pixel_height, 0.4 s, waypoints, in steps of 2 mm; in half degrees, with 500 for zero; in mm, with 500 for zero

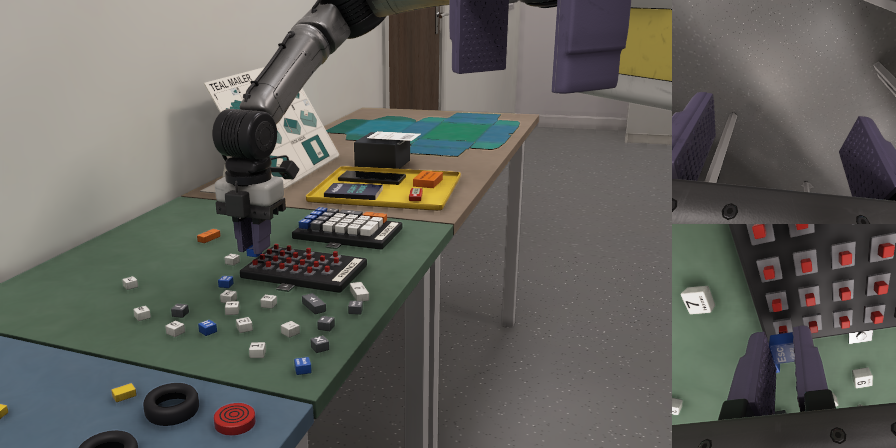R -143 390 1035, 0 100 0, 92 0 -40, 17. L 116 53 441, 0 100 0, -38 0 92, 94. Camera 1207, -1 33 94, 100 4 0

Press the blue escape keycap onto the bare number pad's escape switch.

R256251400500500500493 L526060577
